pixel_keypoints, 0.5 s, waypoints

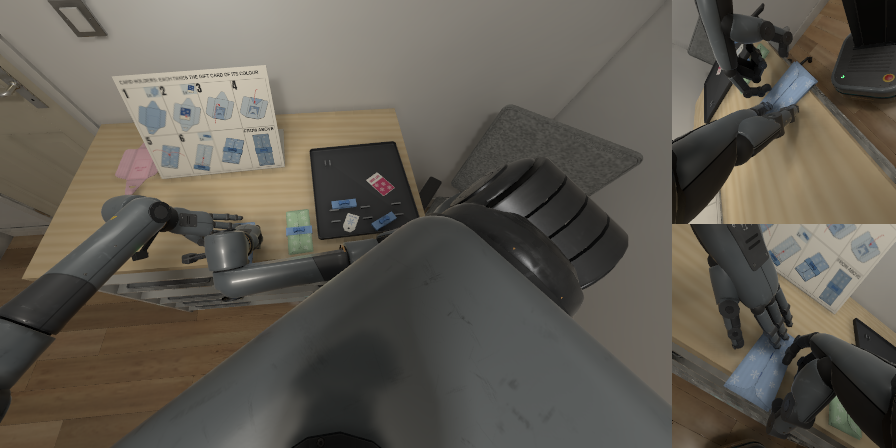R -247 81 681, -6 60 80, -7 -80 60, 33, tips 17 13 110, 27 81 112, 6 44 75, -13 40 66. L -391 31 716, -29 23 93, -95 6 -31, 47, tips 71 -87 87, 34 -146 92, 6 -156 98, -22 -148 93. Base. Camera 1528, 0 -45 -89

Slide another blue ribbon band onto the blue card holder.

R431469485438518497439504478t500513498i498485496m500500499r500500500 L367506499365519500387518497i500501501m500499497r500501500 B500500500
